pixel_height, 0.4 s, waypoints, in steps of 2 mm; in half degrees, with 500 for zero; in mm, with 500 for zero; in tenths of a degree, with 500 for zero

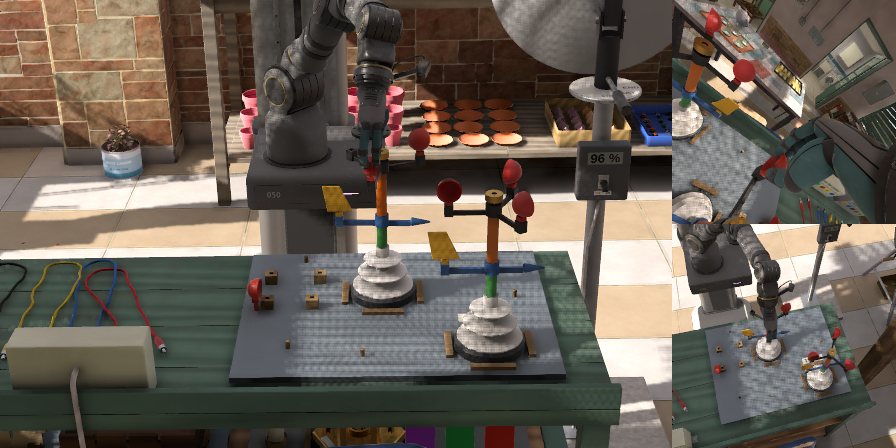R 39 722 1686, -2 100 0, -23 0 -97, 18, tips 13 24 104, 18 52 104, 2 58 106. Base. Camera 1891, -1 45 89, 100 3 0

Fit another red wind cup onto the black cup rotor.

R377157585500476499486t501510498i499499500m502490497 B500500500
